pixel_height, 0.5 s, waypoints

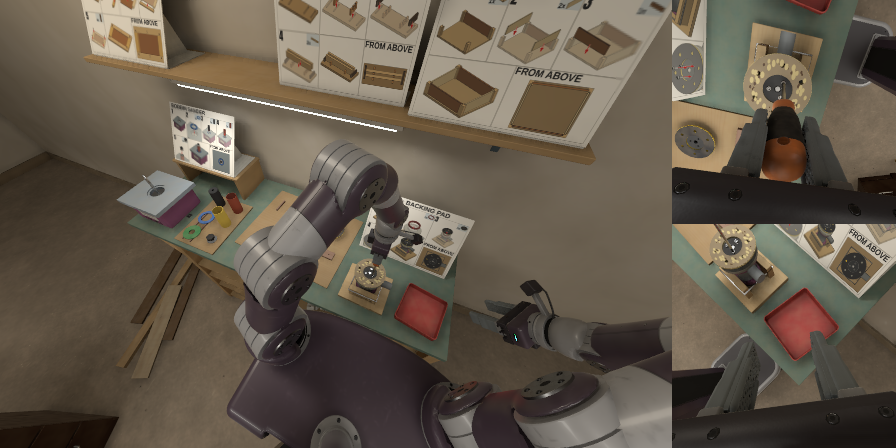R 383 601 171, -29 82 49, 87 1 50, 50. L 142 654 365, 0 100 1, -40 1 -92, 33. Base. Camera 977, 0 80 61, 100 0 0

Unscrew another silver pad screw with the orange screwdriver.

R483311376 L378254330500529500467 B500500500
